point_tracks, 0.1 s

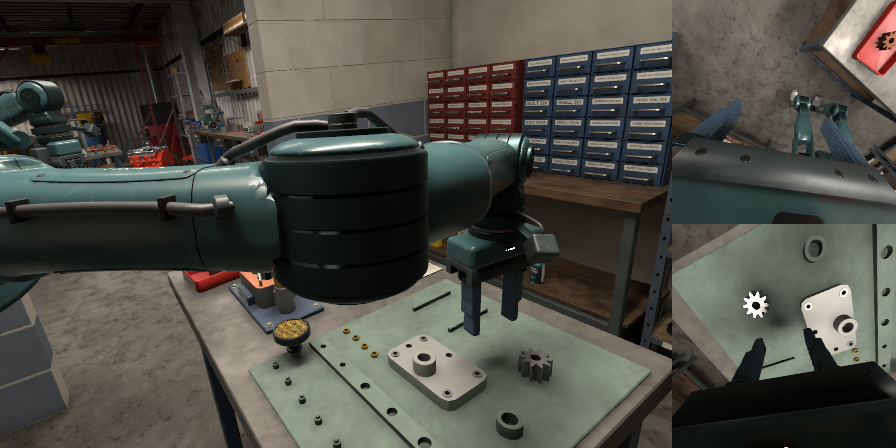R 206 123 515, 9 94 33, -91 21 -35, 54. L -566 -57 842, 10 94 32, 81 11 -57, 110. Base. Camera 376, -10 -94 -33
0: (493.9, 231.6, 0.475)
1: (511.1, 307.8, 0.528)
2: (468.0, 324.3, 0.502)
10: (54.9, 140.7, 0.803)
11: (87.0, 198.8, 0.805)
12: (61.4, 194.5, 0.879)
base: (0.000, 0.000, 0.000)

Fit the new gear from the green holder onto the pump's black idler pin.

0: (530.5, 242.4, 0.453)
1: (545.3, 320.9, 0.505)
2: (501.2, 338.6, 0.481)
10: (55.2, 140.7, 0.803)
11: (87.2, 198.8, 0.805)
12: (61.6, 194.6, 0.880)
